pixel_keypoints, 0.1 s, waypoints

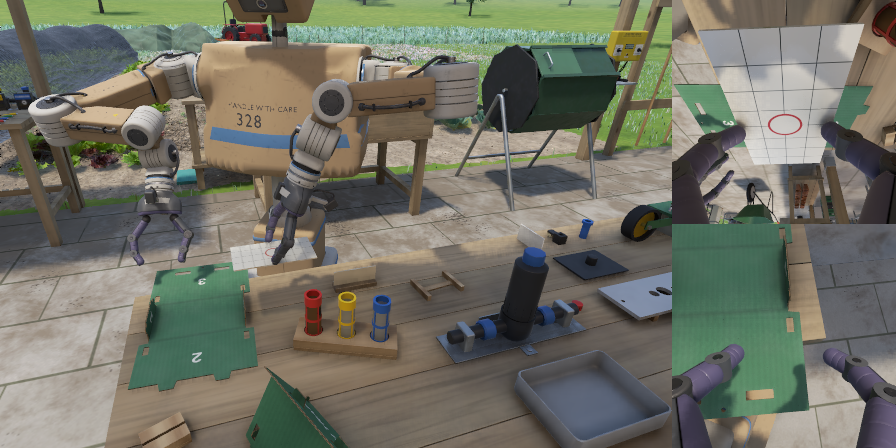R -386 75 883, 7 99 -12, -99 5 -13, 70, tips 0 -44 145, 0 43 145. L -126 47 793, -40 86 32, 30 45 -84, 65, tips 0 40 142, 0 -41 142. Base. Camera 553, 1 -89 -46

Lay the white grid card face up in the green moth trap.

R324470500348547500303551500t500500500i500501500 L420469493401563498397536483t500491498i500514498 B500500500
